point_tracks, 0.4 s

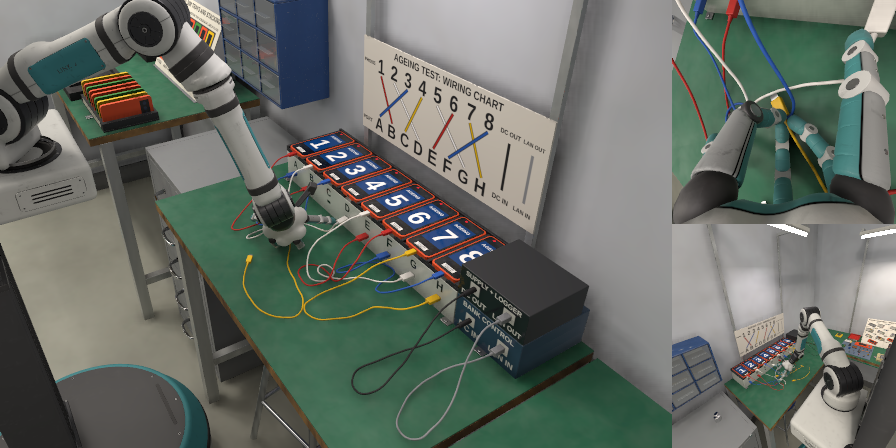R -108 19 1466, 7 22 97, -6 97 -22, 5, tips 0 -9 143, 96 -31 142, 9 8 144, -8 7 144, -93 -30 143. Base. Camera 861, -1 -82 -57
0: (282.8, 219.9, 1.349)
1: (290.8, 226.0, 1.469)
2: (290.0, 236.2, 1.464)
3: (0.000, -0.009, 0.143)
4: (0.096, -0.031, 0.142)
5: (0.009, 0.008, 0.144)
6: (-0.008, 0.007, 0.144)
7: (-0.093, -0.030, 0.143)
base: (0.000, 0.000, 0.000)

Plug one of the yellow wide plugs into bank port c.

0: (282.3, 218.6, 1.347)
1: (290.2, 225.4, 1.467)
2: (289.5, 234.2, 1.462)
4: (0.095, -0.031, 0.142)
5: (0.005, 0.008, 0.143)
6: (-0.006, 0.008, 0.143)
7: (-0.090, -0.029, 0.145)
